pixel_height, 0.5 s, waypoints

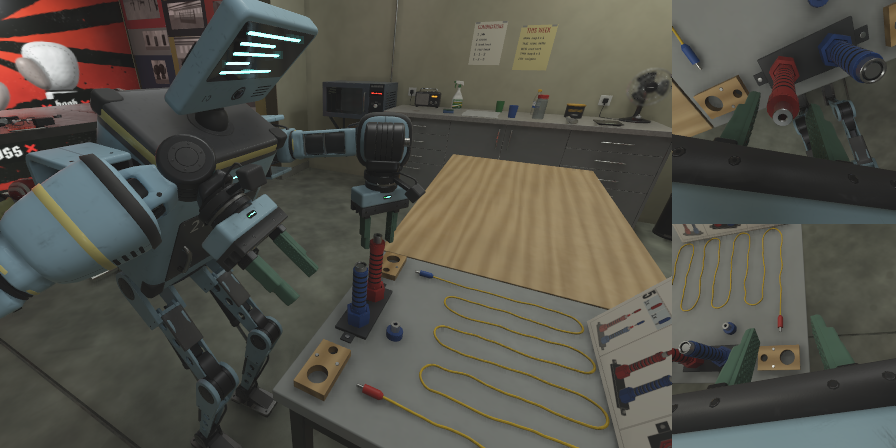R -49 266 358, 70 67 -24, -33 0 -94, 56. L 92 336 600, 1 100 1, -90 1 -43, 50. Base. Camera 497, 0 45 89, 100 -1 0

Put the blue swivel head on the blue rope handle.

R346291171515506535500 L384208211480485482500 B500500500
